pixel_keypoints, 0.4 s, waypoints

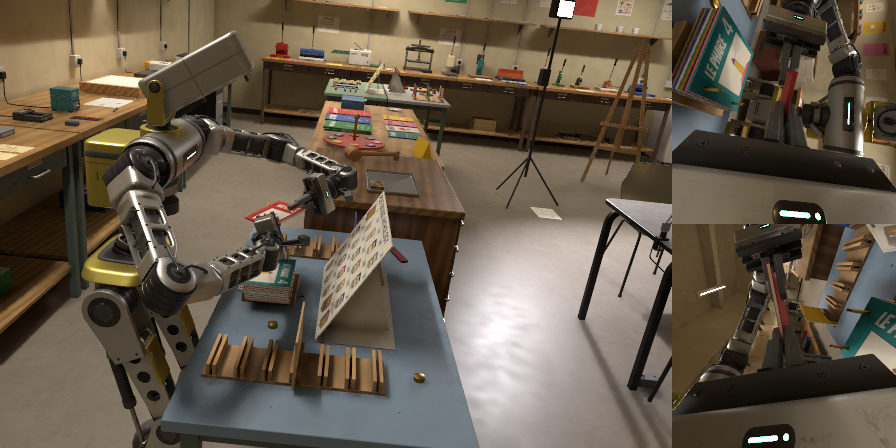R -158 -3 1506, 1 -36 93, 29 89 34, 4. L -116 -41 1569, -71 44 -55, -29 -89 -34, 4. Base. Camera 742, 10 -93 -35

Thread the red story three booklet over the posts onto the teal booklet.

R433523500439493501441501499 L490448502455462500461487505 B500500500
